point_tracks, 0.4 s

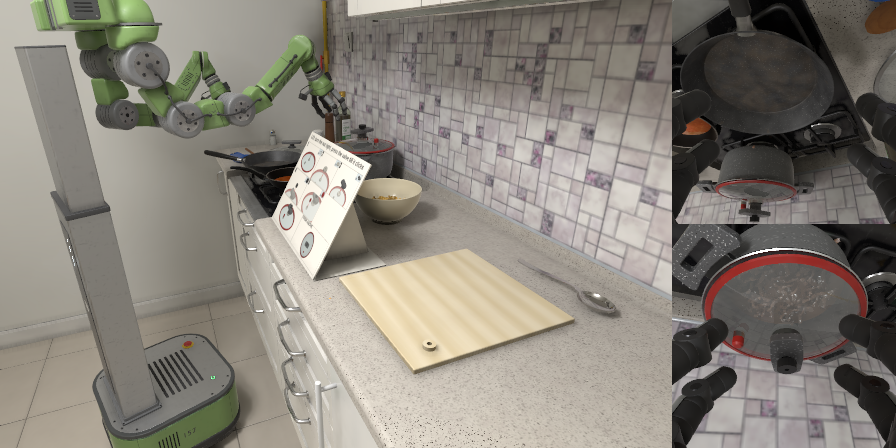R -10 -400 1586, 40 68 62, -63 -29 72, 69, tips 18 -42 146, 18 42 146, -18 42 146, -18 -42 146. L -426 -452 1849, 50 83 26, 18 -39 90, 90, tips 19 52 147, 18 -54 146, -18 -53 147, -18 53 146. Base. Camera 1429, -3 -92 -39
0: (318.0, 83.2, 1.512)
1: (340.0, 113.5, 1.554)
2: (324.6, 110.9, 1.618)
3: (0.018, -0.042, 0.146)
4: (0.018, 0.042, 0.146)
5: (-0.018, 0.042, 0.146)
6: (-0.018, -0.042, 0.146)
10: (217.7, 89.9, 1.817)
11: (238.8, 113.5, 1.898)
12: (228.7, 118.0, 1.799)
13: (0.019, 0.052, 0.147)
14: (0.018, -0.054, 0.146)
15: (-0.018, -0.053, 0.147)
16: (-0.018, 0.053, 0.146)
base: (0.000, 0.000, 0.000)

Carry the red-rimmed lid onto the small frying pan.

done
